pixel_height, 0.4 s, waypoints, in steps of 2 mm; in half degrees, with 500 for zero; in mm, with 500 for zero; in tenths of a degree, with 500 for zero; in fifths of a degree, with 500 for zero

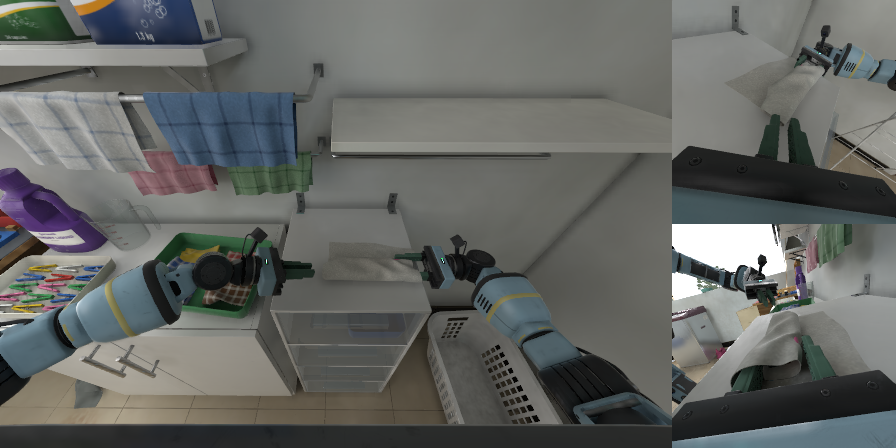R 177 501 369, -100 -1 0, 0 0 100, 48. L -70 464 330, 86 42 29, 37 -12 -92, 13. Base. Head 0 43. Camera 1397, 0 68 73, 100 0 0

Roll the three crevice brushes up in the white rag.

R405265448500500500500 B500500500 E499500
